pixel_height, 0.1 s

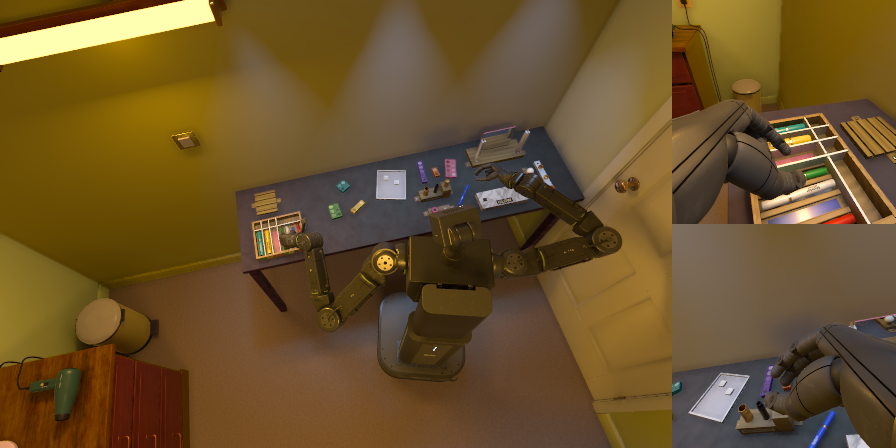R 446 1319 864, -81 58 8, 9 0 100, 14, tips 13 26 104, 20 52 105, 5 52 106, -9 33 56, -18 33 50. L -330 1458 714, -15 73 66, 97 -2 24, 11, tips 13 -23 105, 12 -56 105, 5 -37 62, -8 -33 56, -18 -33 50. Base. Camera 1586, -8 89 45, 100 8 0

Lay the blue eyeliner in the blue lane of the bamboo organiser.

R477175267500500500501t500500500i500500500m500500500r500500500l500500500 L287232128500500500501t500500500i500501500m500500500r500500500l500500500 B503495468
